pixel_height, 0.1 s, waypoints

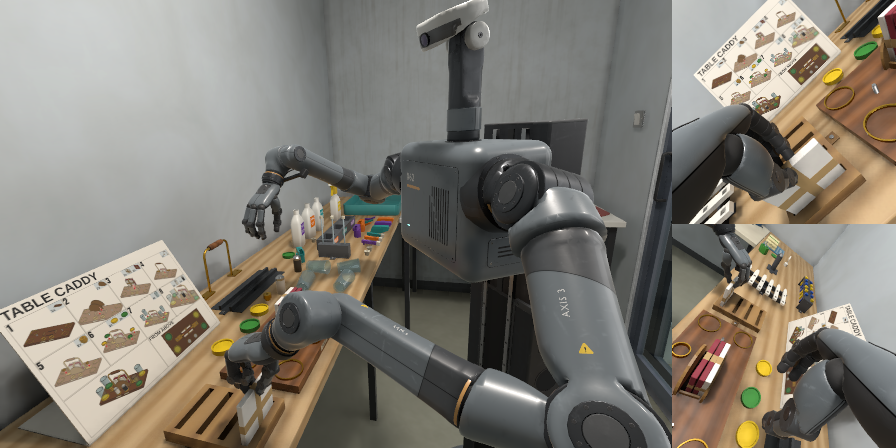R -212 270 931, 0 100 0, -51 0 -86, 50, tips 17 14 124, 27 80 125, 6 81 125, -16 80 121. L -176 437 511, -16 99 5, 89 16 -42, 7, tips 17 -36 124, 25 -61 124, 6 -58 124, -13 -40 63. Base. Camera 545, -2 27 96, 100 6 0

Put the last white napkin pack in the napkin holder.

R268230276500500500501t500499500i500501500m500501500r500500500 L254383110501501500493t501489497i500505499m500504498r500500497 B500500500
